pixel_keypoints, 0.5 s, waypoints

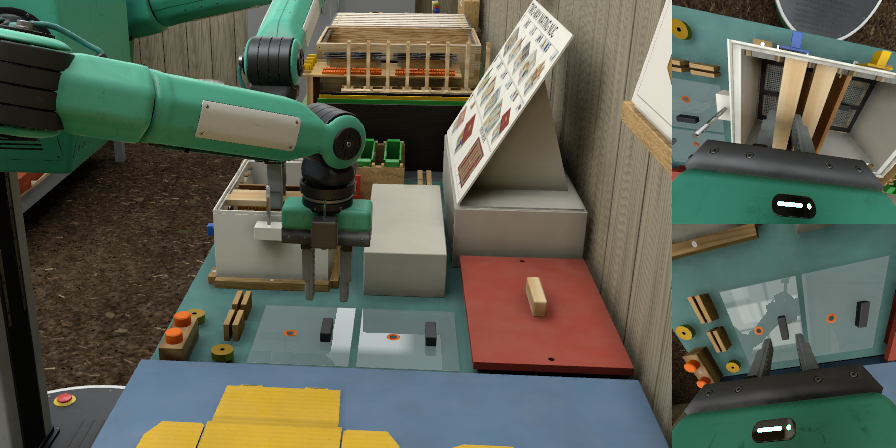R -12 86 1135, -1 93 37, 100 4 -8, 34. L -90 -41 1333, 0 93 37, 9 -37 93, 24. Base. Camera 1344, 0 -93 -36

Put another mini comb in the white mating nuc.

R490469500 L440349501443456499440468504 B500500500
